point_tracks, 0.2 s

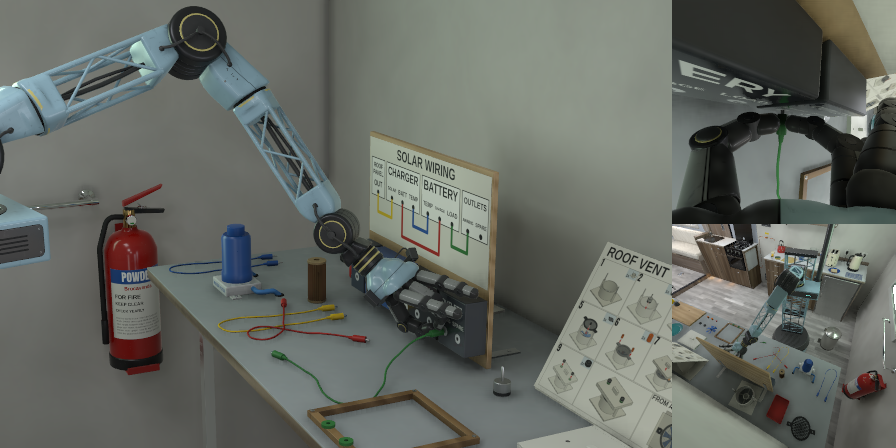R 201 206 2041, 72 69 -4, 37 -44 -82, 6, tips 0 -18 158, 30 121 160, 0 12 160, -30 121 161. Camera 780, 0 -97 -25
0: (393.3, 285.3, 2.046)
1: (434.3, 330.3, 2.051)
2: (440.3, 325.7, 2.030)
3: (0.000, -0.018, 0.158)
4: (0.030, 0.121, 0.160)
5: (0.000, 0.012, 0.160)
6: (-0.030, 0.121, 0.161)

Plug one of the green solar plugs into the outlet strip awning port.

0: (393.7, 284.9, 2.047)
1: (435.5, 329.2, 2.050)
2: (440.1, 325.6, 2.033)
3: (0.000, -0.010, 0.153)
4: (0.030, 0.125, 0.157)
5: (0.000, 0.000, 0.153)
6: (-0.030, 0.122, 0.160)
